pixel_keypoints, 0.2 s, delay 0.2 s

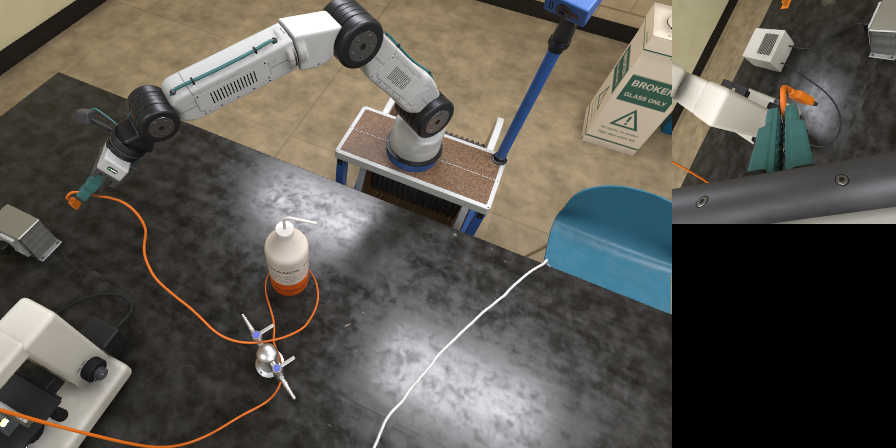R -502 -64 896, -72 64 26, -23 -59 78, 5. Camera 1910, 4 -55 -83

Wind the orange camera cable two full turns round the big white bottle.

R295347388253424382255417379
